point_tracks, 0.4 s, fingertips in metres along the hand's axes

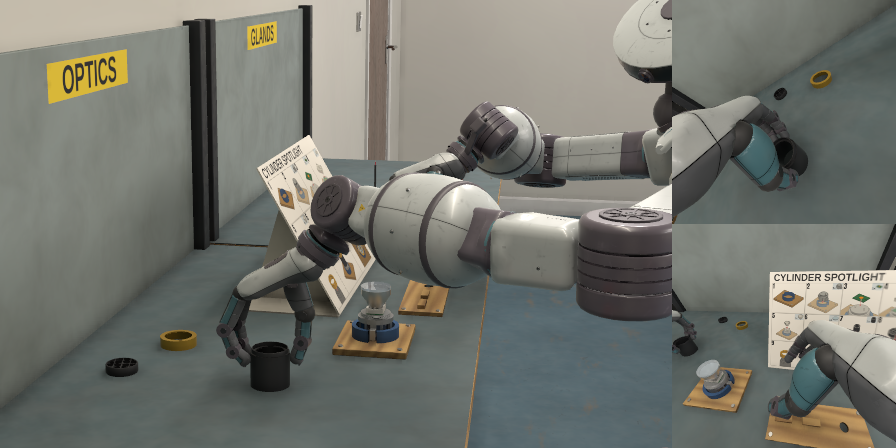R 130 16 1985, -18 93 -32, -95 -8 30, 48, tips 21 11 153, 21 104 155, 8 55 93. L -99 189 1629, -1 98 22, 100 3 -7, 55, tips 22 -18 153, 33 -94 155, 9 -94 155. Base. Camera 600, 1 -97 -22
0: (416.9, 170.9, 2.023)
1: (424.9, 233.2, 1.975)
2: (388.6, 230.1, 1.995)
3 thumb: (0.021, 0.011, 0.153)
4 index: (0.021, 0.104, 0.155)
5 middle: (0.008, 0.055, 0.093)
10: (268.5, 272.4, 1.603)
11: (293.8, 351.3, 1.627)
12: (243.4, 349.4, 1.632)
13 thumb: (0.022, -0.018, 0.153)
14 index: (0.033, -0.094, 0.155)
15 middle: (0.009, -0.094, 0.155)
base: (0.000, 0.000, 0.000)

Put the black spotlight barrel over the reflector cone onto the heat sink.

0: (416.9, 170.9, 2.023)
1: (425.1, 233.3, 1.975)
2: (388.5, 230.1, 1.995)
10: (268.7, 271.0, 1.602)
11: (292.7, 349.9, 1.626)
12: (245.0, 348.1, 1.631)
13 thumb: (0.022, -0.023, 0.153)
14 index: (0.034, -0.090, 0.155)
15 middle: (0.009, -0.090, 0.154)
